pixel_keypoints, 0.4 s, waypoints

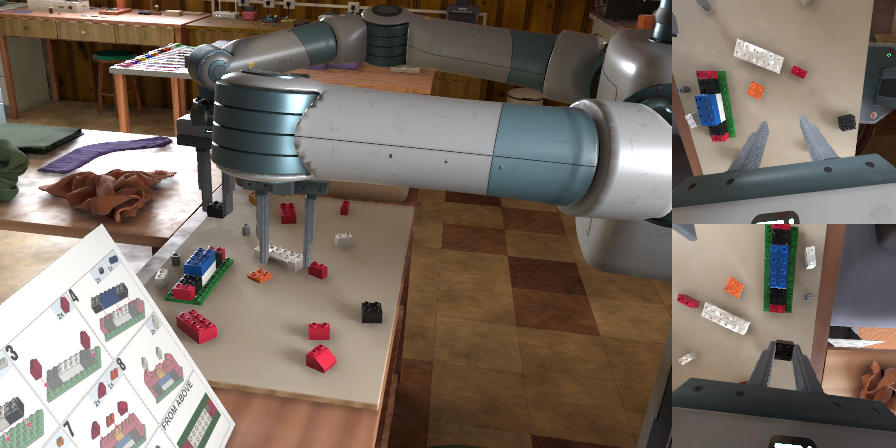R -223 -35 1257, -4 91 41, -96 -14 23, 30. L -81 51 1079, -5 91 41, 100 8 -6, 58. Base. Camera 580, 3 -91 -41

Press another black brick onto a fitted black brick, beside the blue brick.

R370411428384510433362505429 L528488471549594475500592469 B500500500
